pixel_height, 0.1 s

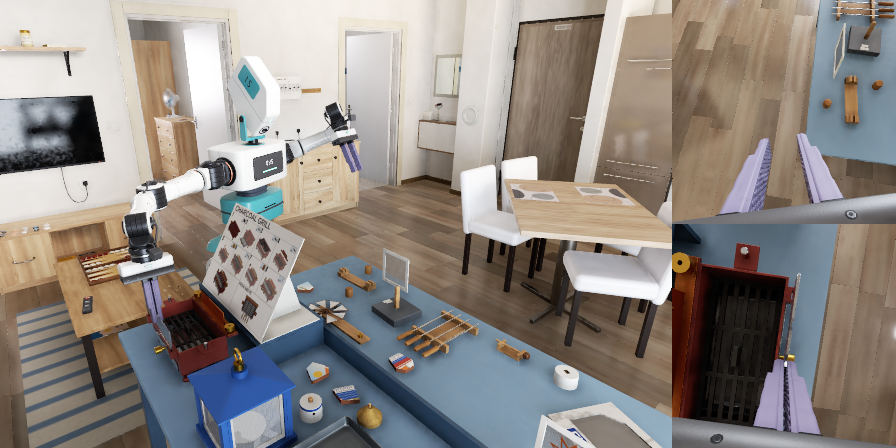R -494 630 1005, 8 99 -11, -80 0 -60, 3. L 82 399 1775, 37 89 -28, -60 0 -80, 34. Base. Camera 780, 0 34 94, 100 1 0

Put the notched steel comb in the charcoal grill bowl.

R156317147500500500497 L356167381 B500500500
